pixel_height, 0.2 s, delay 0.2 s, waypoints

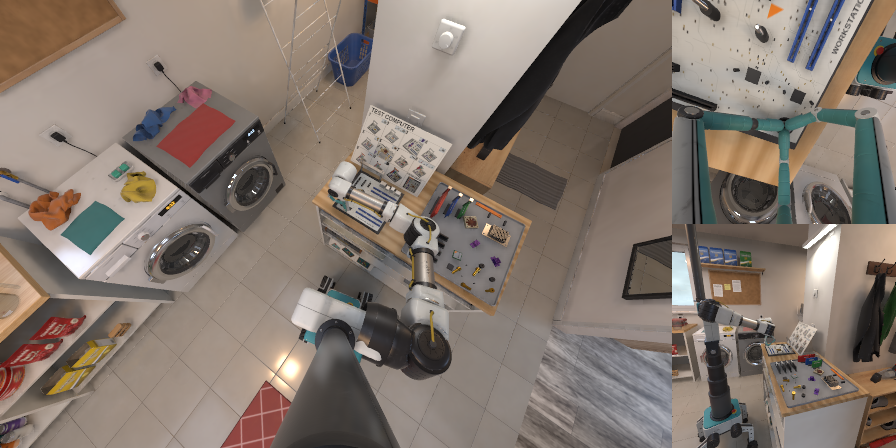R 34 1052 512, 0 100 1, -68 1 -73, 3, tips 0 -7 167, 7 4 168, -7 4 168. Base. Camera 1059, 0 93 36, 100 0 0

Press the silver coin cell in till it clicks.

R342204009500500500509t500493503i503502501m495501501 B500500500
